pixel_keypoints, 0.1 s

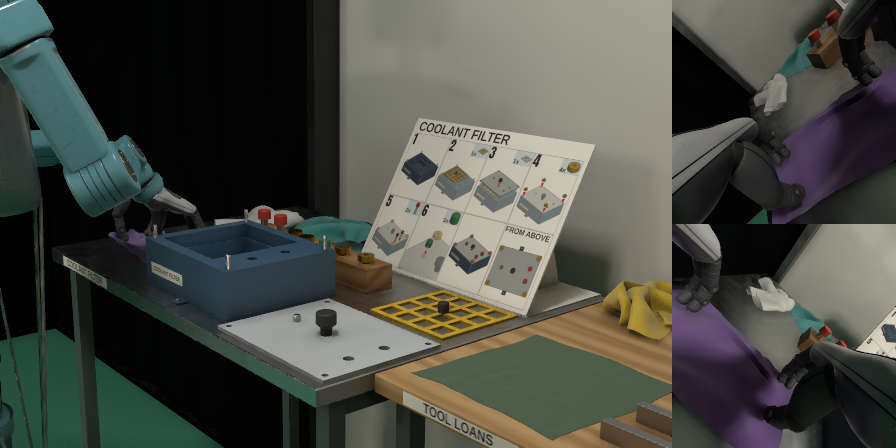R -307 53 1844, 1 97 25, 84 -14 52, 37, tips 15 22 124, 21 73 125, 4 74 125. L -414 19 1979, 1 97 25, -79 16 -59, 41, tips 15 -19 124, 21 -76 125, 4 -75 125. Base. Camera 511, 0 -97 -24

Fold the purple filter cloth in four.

R339451500325544498357537501t500492500i500505500m500505500 L299429501287518499318510503t501508500i500494500m500493500 B500500500
